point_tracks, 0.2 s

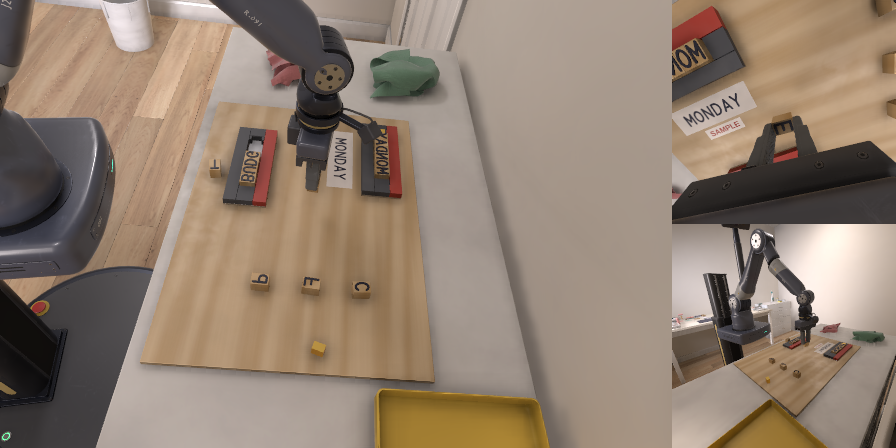R -39 -83 776, -10 60 79, -14 78 -61, 27. Camera 647, 10 -60 -79
0: (317.5, 120.4, 0.681)
1: (314.9, 165.2, 0.791)
2: (310.4, 184.6, 0.762)

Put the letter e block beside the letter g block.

0: (298.0, 106.9, 0.697)
1: (301.6, 155.6, 0.803)
2: (289.4, 168.4, 0.781)
